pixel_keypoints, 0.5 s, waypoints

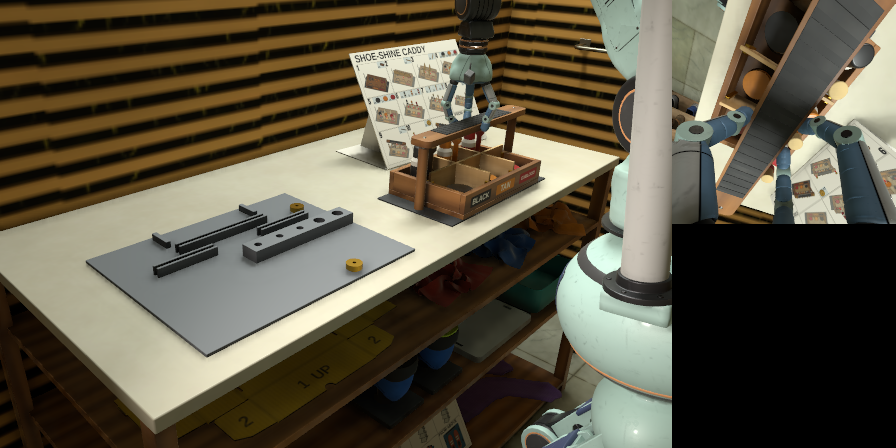R 291 -230 1367, 0 91 42, -72 -30 63, 50, tips 0 -47 147, 19 14 146, -26 14 145. Base. Camera 527, 2 -90 -43

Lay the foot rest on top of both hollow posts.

R633269502640354504616346500t500499500i500501500m500501500 B500500500
